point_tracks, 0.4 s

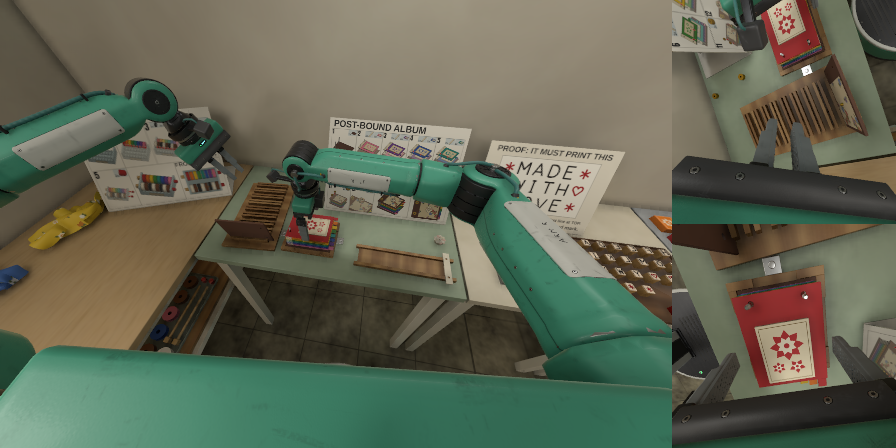R -76 -9 664, 0 63 78, 17 -77 62, 110. L -267 -138 589, 39 46 80, -60 78 -16, 17. Camera 1391, 0 -64 -77
0: (305.1, 189.7, 0.571)
1: (303.9, 237.5, 0.624)
2: (314.4, 204.3, 0.705)
10: (192.7, 135.2, 0.494)
11: (228.9, 175.7, 0.587)
12: (238.3, 165.3, 0.592)

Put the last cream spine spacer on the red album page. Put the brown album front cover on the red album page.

0: (341.2, 197.4, 0.557)
1: (336.8, 245.7, 0.610)
2: (343.7, 210.9, 0.691)
10: (189.1, 138.7, 0.482)
11: (220.9, 179.6, 0.580)
12: (229.2, 168.8, 0.592)
